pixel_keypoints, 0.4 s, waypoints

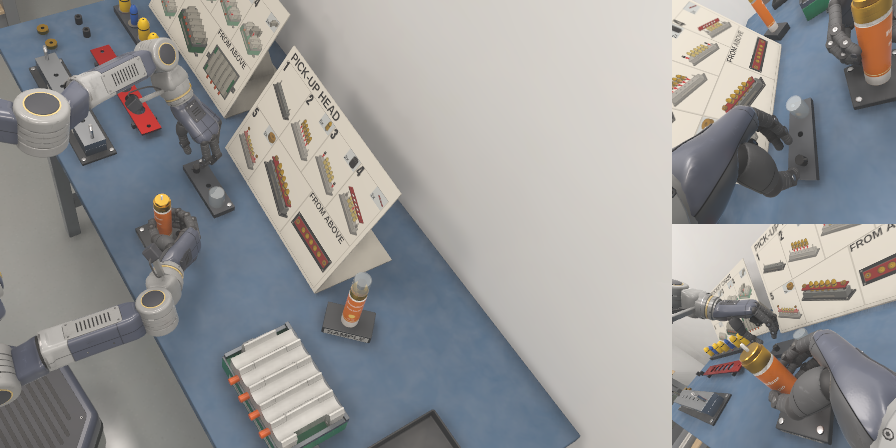R -345 -9 1574, -57 -53 63, 82 -40 41, 29, tips 15 26 124, 21 69 125, 4 70 125, -13 68 122, -28 67 109. L -301 -148 1692, -14 56 82, -82 -53 22, 31, tips 15 -24 124, 24 -70 125, 6 -70 125, -10 -40 66, -21 -39 60. Base. Camera 2268, 14 -56 -82

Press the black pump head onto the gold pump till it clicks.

R355541500320497502336487498t502520494i500492498m500493498r500497499l500500500 L360352511352398510369414511t500496500i500504500m500505500r500499498l500500499 B500500500
